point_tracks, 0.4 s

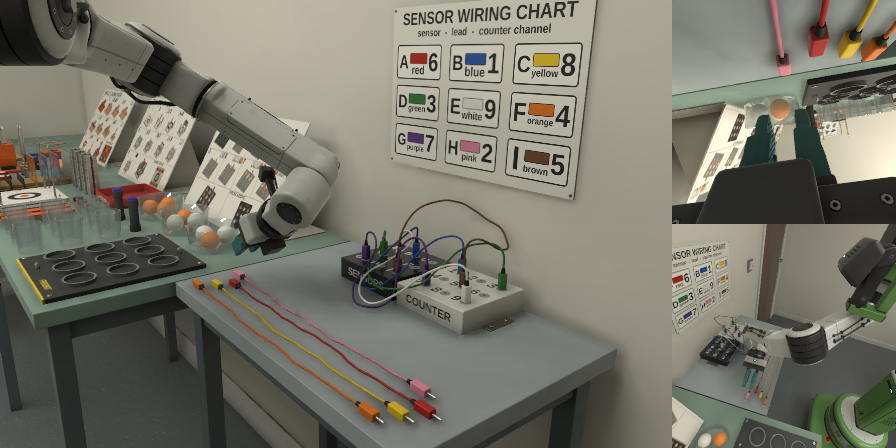R -171 40 1108, -51 36 78, -79 17 -59, 21. Base. Camera 418, 0 -96 -28
0: (271.2, 221.3, 1.014)
1: (253.7, 242.0, 1.120)
2: (234.7, 246.2, 1.096)
base: (0.000, 0.000, 0.000)

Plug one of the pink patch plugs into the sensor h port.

0: (268.3, 232.8, 1.017)
1: (251.7, 251.3, 1.125)
2: (232.5, 255.5, 1.101)
